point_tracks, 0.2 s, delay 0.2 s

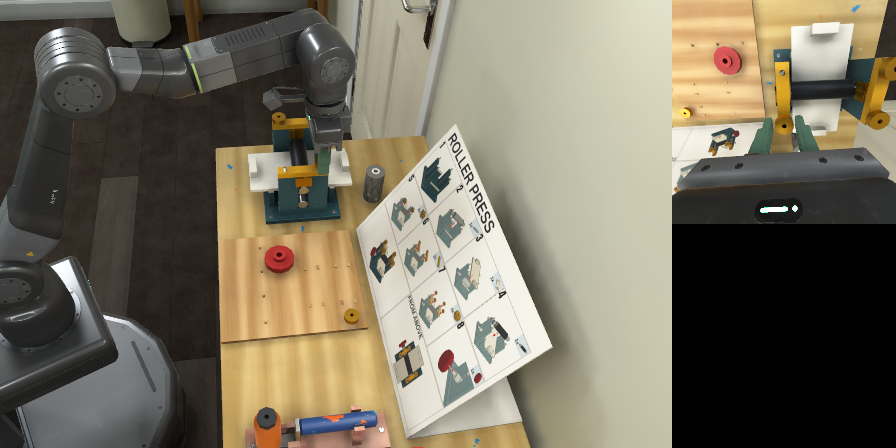R -27 -117 1108, -5 63 77, -19 -77 61, 31. Base. Camera 937, 5 -63 -77
0: (322.9, 108.4, 1.015)
1: (322.9, 169.3, 1.092)
2: (318.1, 149.7, 1.124)
base: (0.000, 0.000, 0.000)

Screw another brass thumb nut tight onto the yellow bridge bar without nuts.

0: (323.2, 108.6, 1.015)
1: (321.5, 163.4, 1.102)
2: (319.7, 155.7, 1.114)
